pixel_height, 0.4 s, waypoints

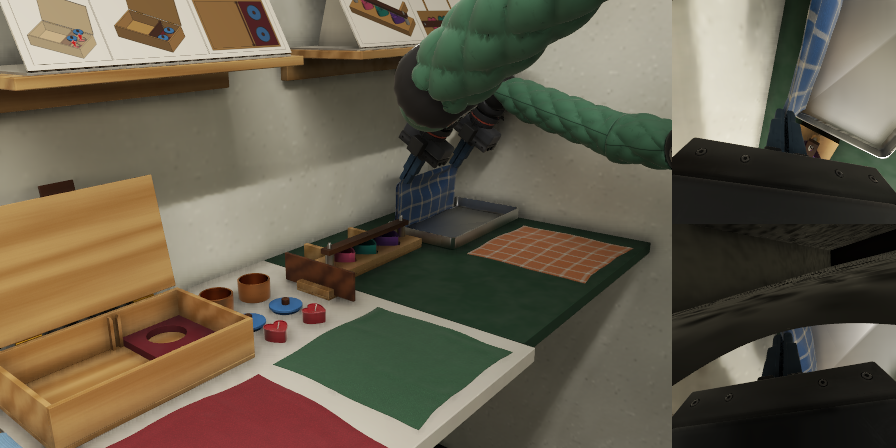R 291 342 1604, -39 86 34, 64 52 -56, 2. L 154 341 1447, -39 85 35, 64 52 -56, 2. Camera 475, -1 30 95, 100 2 0

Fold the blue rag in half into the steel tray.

R467180087499500499498 L419197088499500499498
